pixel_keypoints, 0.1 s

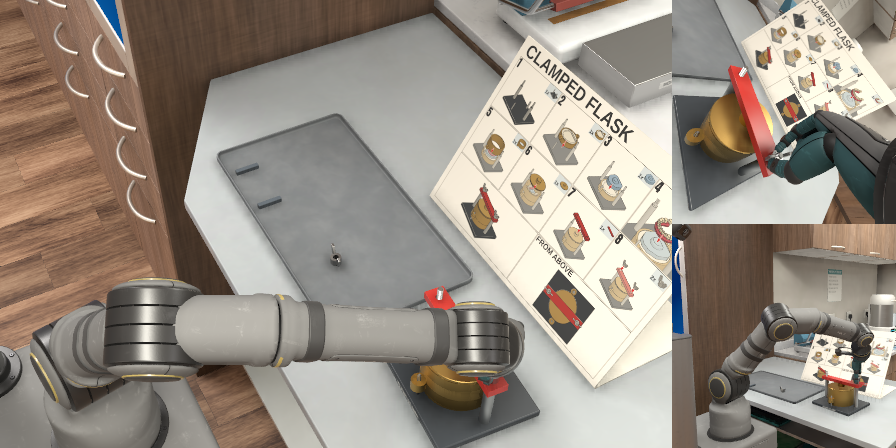R 190 178 1106, 0 70 72, 58 -58 57, 3, tips 14 28 103, 16 50 104, 5 37 58. Base. Camera 1038, 0 -70 -72

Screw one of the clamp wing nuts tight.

R669626499652726501662713497t500508498i499493498m500500498
